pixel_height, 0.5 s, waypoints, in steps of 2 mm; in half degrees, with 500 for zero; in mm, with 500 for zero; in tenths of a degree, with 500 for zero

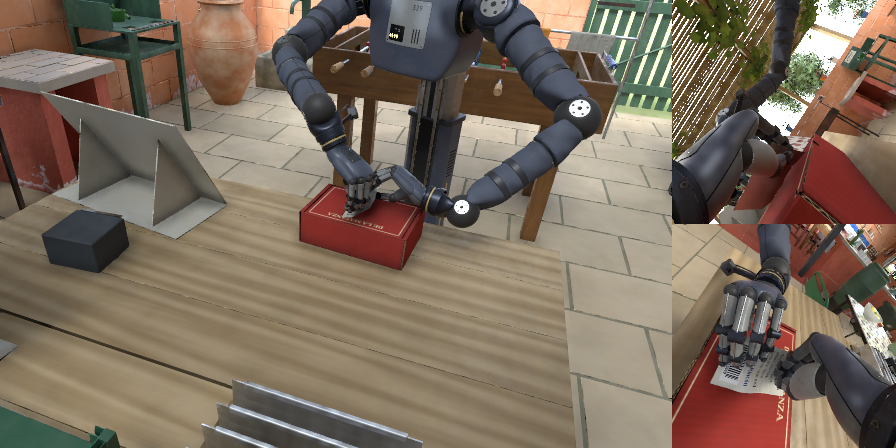R 71 530 962, 0 100 0, 79 0 -61, 0, tips 15 41 124, 22 51 126, 4 49 125, -12 51 122, -27 53 109. L 111 536 1034, -84 49 22, 32 78 -54, 0, tips 15 -42 123, 20 -52 125, 4 -50 124, -12 -47 120, -28 -49 109. Base. Camera 1422, 3 52 85, 100 -5 0

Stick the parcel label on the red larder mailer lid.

R357210436t501505498i499497499m500499499r500500500l500501500 L370190443t498489496i500511495m500502499r500501500l500500500 B500500500
